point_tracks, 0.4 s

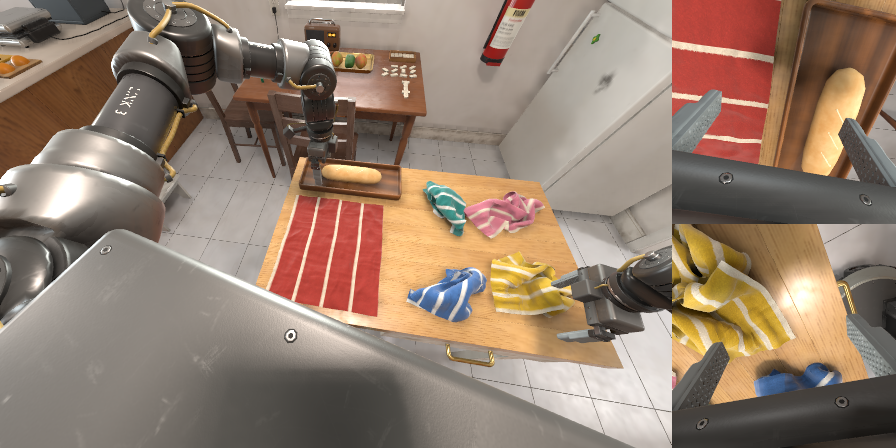R 502 188 495, 0 54 84, -37 78 -50, 110. L -41 -181 711, 1 49 87, 21 -85 48, 110. Base. Camera 1491, 0 -54 -84
0: (620.4, 293.3, 0.394)
1: (558.2, 281.2, 0.528)
2: (566.2, 338.7, 0.463)
10: (319.5, 134.3, 0.606)
11: (326.7, 151.6, 0.742)
12: (317.1, 181.6, 0.680)
base: (0.000, 0.000, 0.000)

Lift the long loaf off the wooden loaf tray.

0: (620.4, 293.3, 0.394)
1: (558.2, 281.2, 0.527)
2: (566.1, 338.6, 0.463)
10: (338.1, 130.3, 0.633)
11: (341.2, 146.9, 0.769)
12: (334.5, 176.0, 0.708)
